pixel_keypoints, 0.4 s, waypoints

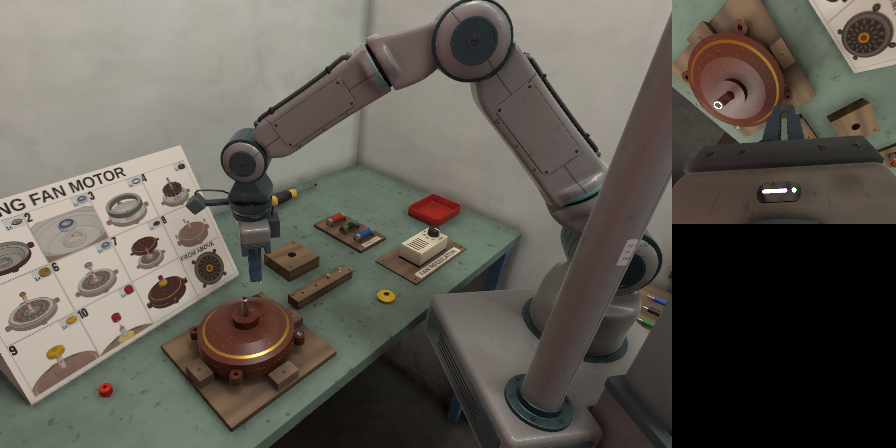R -146 87 776, -4 86 50, -27 -49 83, 8. Camera 590, 5 -86 -51

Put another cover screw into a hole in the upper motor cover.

R360508419370605429368594421
